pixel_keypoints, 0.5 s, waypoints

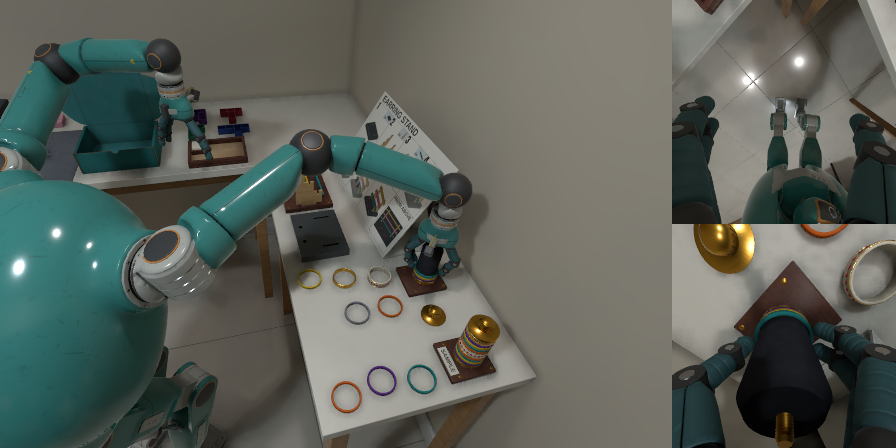R 225 101 933, -6 72 69, -89 -35 29, 57, tips 0 -38 145, 12 36 146, -12 35 147. L -398 -205 1010, -6 72 69, 89 34 -29, 126, tips 0 75 145, 12 -74 147, -12 -74 147. Base. Camera 758, 6 -72 -69

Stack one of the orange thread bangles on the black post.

R605496481609560481575541484t500499500i500502500m500504500 L340320500 B500500500
